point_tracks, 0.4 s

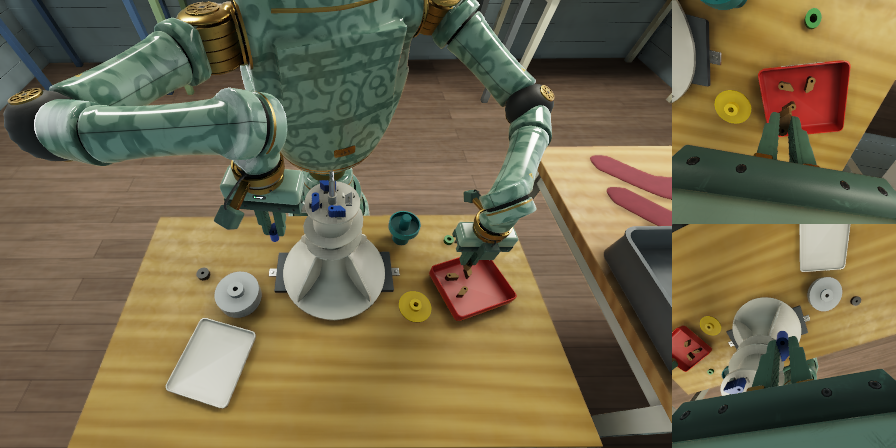R -106 6 544, -1 59 81, -99 -9 5, 13. L 310 82 740, 2 57 82, 100 0 -2, 13. Base. Camera 794, -1 -59 -81
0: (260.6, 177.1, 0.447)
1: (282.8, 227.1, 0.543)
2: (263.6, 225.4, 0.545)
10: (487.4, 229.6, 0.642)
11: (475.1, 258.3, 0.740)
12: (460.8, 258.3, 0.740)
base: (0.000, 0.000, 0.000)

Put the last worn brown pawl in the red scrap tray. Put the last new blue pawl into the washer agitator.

0: (298.2, 116.4, 0.413)
1: (311.3, 180.5, 0.510)
2: (298.8, 180.0, 0.511)
10: (502.8, 253.1, 0.696)
11: (487.2, 277.2, 0.793)
12: (478.9, 277.3, 0.794)
